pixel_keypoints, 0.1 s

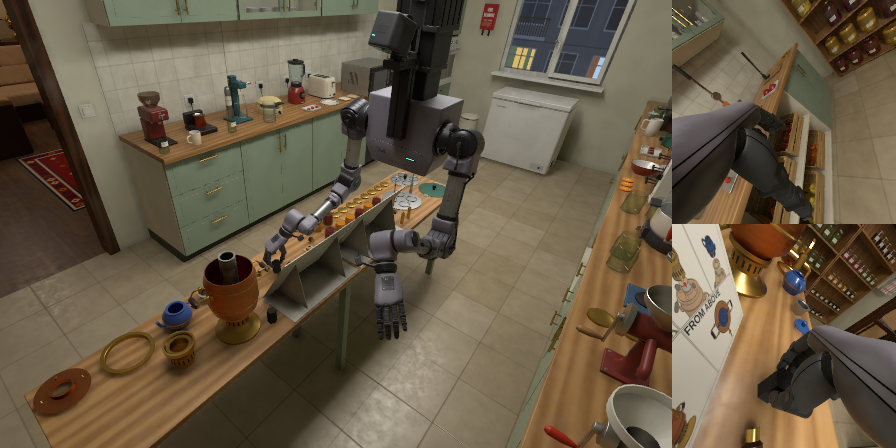R -269 174 1626, -4 83 56, -86 26 -44, 28, tips 15 25 124, 22 68 125, 5 68 125, -11 40 62, -27 38 56. L 139 278 1031, 14 92 38, 11 -39 91, 96, tips 15 12 123, 26 -105 124, 5 -106 125, -16 -106 122, -40 -102 103. Base. Camera 1117, 4 -83 -55

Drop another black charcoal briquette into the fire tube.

R437518489443550488436553492t502514497i499492498m500492498r500500497l500500498 L544590500547625500548664500 B500500500
